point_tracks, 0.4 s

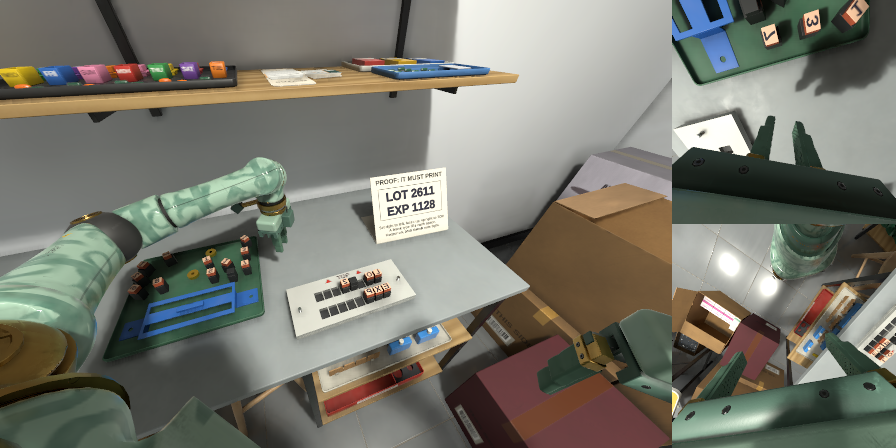R 287 187 224, 0 77 64, -90 -28 33, 110. L -153 55 630, 1 77 64, 16 -64 76, 26. Base. Head 26 40. Camera 1344, 0 -76 -64
0: (772.6, 367.0, 0.147)
1: (717.9, 450.0, 0.202)
2: (543.4, 376.9, 0.245)
10: (272.5, 208.0, 0.553)
11: (283.1, 237.0, 0.647)
12: (277.6, 248.4, 0.612)
base: (0.000, 0.000, 0.000)
head: (0.449, 0.700)

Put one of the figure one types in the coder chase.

0: (772.1, 366.8, 0.147)
1: (717.8, 450.0, 0.202)
2: (543.2, 376.9, 0.245)
10: (241.4, 198.0, 0.596)
11: (257.2, 226.8, 0.689)
12: (246.9, 236.2, 0.658)
base: (0.000, 0.000, 0.001)
head: (0.448, 0.700)
